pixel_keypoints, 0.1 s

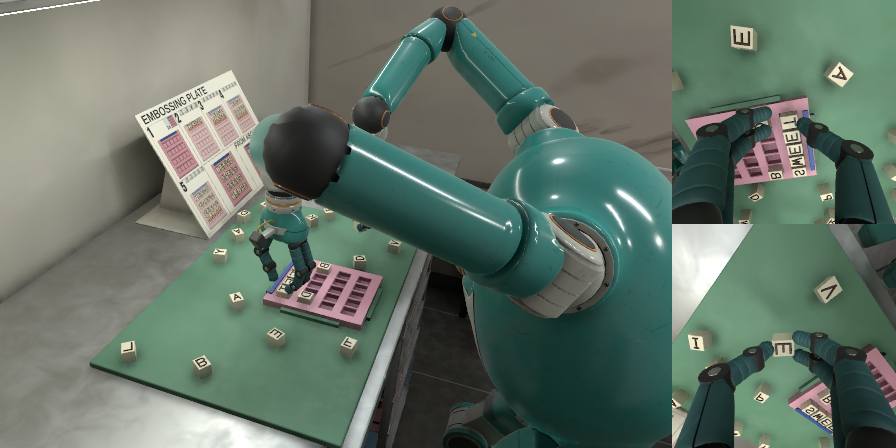R 54 -10 1127, -6 86 51, 49 47 -74, 19, tips 0 -19 145, 12 17 146, -12 17 146. L -94 97 931, -5 87 49, -84 -31 45, 27, tips 0 23 145, 12 -21 146, -12 -22 147. Base. Camera 635, 6 -86 -51

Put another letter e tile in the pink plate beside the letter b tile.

R515433454507507450514514461t500509497i500492498m500493498 L431493497423571501442589493t500500500i500500500m500501500 B500500500
